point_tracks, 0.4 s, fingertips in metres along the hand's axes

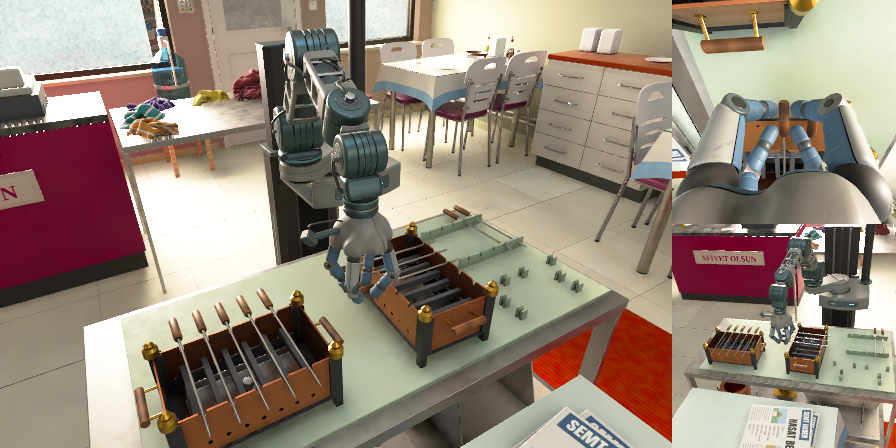R 48 117 816, 4 87 49, 33 -47 82, 31, tips 0 -25 157, 25 0 157, 0 25 157, -25 0 157. Base. Camera 623, -3 -87 -49
0: (360.0, 230.2, 0.757)
1: (356.7, 294.2, 0.795)
2: (364.5, 278.1, 0.837)
3 thumb: (0.000, -0.025, 0.157)
4 index: (0.025, 0.000, 0.157)
5 middle: (0.000, 0.025, 0.157)
6 ring: (-0.025, 0.000, 0.157)
base: (0.000, 0.000, 0.000)

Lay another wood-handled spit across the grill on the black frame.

0: (372.9, 187.4, 0.763)
1: (366.6, 253.5, 0.800)
2: (378.5, 239.0, 0.843)
3 thumb: (0.000, -0.027, 0.157)
4 index: (0.028, 0.000, 0.157)
5 middle: (0.000, 0.027, 0.157)
6 ring: (-0.028, 0.000, 0.157)
